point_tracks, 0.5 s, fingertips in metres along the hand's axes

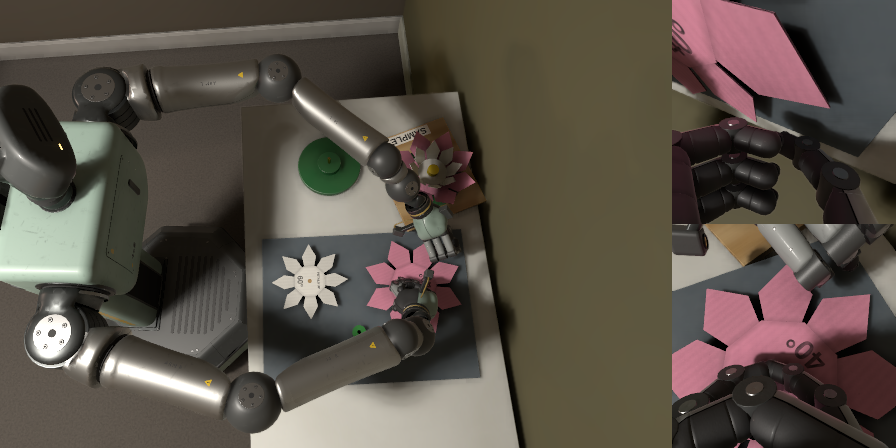R 191 143 1269, 15 -33 93, 97 23 -7, 0, tips 0 -19 137, 23 -40 43, 0 -11 143, -23 -40 40. L 284 60 1298, 58 62 52, 17 -72 68, 0, tips 0 0 145, 23 -11 108, 0 -11 108, -23 -11 108. Base. Camera 1291, 0 -31 -95
0: (415.0, 307.4, 1.158)
1: (411.5, 282.1, 1.270)
2: (419.8, 284.1, 1.269)
3 thumb: (0.000, -0.019, 0.137)
4 index: (0.023, -0.040, 0.043)
5 middle: (0.000, -0.011, 0.143)
6 ring: (-0.023, -0.040, 0.040)
10: (427.3, 216.3, 1.236)
11: (451.9, 244.4, 1.305)
12: (451.7, 250.6, 1.291)
13 thumb: (0.000, 0.000, 0.145)
14 index: (0.023, -0.011, 0.108)
15 middle: (0.000, -0.011, 0.108)
16 ring: (-0.023, -0.011, 0.108)
base: (0.000, 0.000, 0.000)

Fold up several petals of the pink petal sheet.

0: (413.6, 300.8, 1.166)
1: (410.3, 276.2, 1.279)
2: (418.5, 278.2, 1.277)
3 thumb: (0.000, -0.005, 0.135)
4 index: (0.023, -0.012, 0.022)
5 middle: (0.000, 0.000, 0.022)
6 ring: (-0.023, -0.009, 0.020)
10: (427.3, 216.1, 1.236)
11: (451.9, 244.3, 1.305)
12: (451.7, 250.5, 1.291)
15 middle: (0.000, -0.012, 0.109)
16 ring: (-0.023, -0.011, 0.109)
